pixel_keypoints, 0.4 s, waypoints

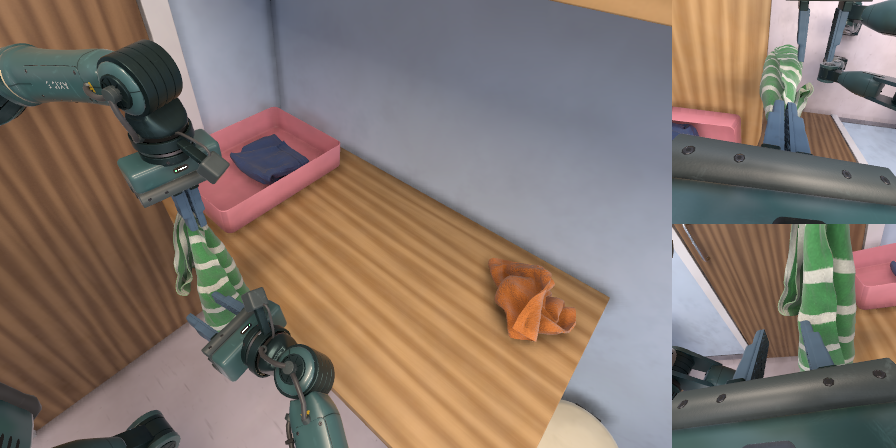R -204 137 569, -79 -25 56, 58 -58 57, 39. L -205 -7 522, -2 69 73, -75 47 -47, 3. Base. Camera 1475, 2 -69 -72

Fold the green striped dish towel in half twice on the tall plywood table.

R422677499357647500386608500 L333389499353496501365487497 B500500500
